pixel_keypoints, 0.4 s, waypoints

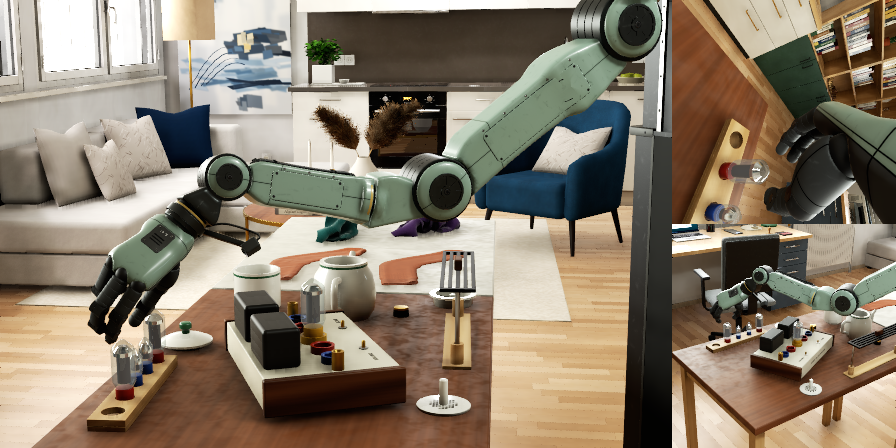R -314 146 1513, -46 80 39, -45 16 -88, 47, tips 19 23 148, 31 90 150, 8 89 149, -13 48 80. Base. Camera 548, -1 -98 -18

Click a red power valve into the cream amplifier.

R321589505301675503276691507t500504500i500496500m500496500r500500500 B500500500
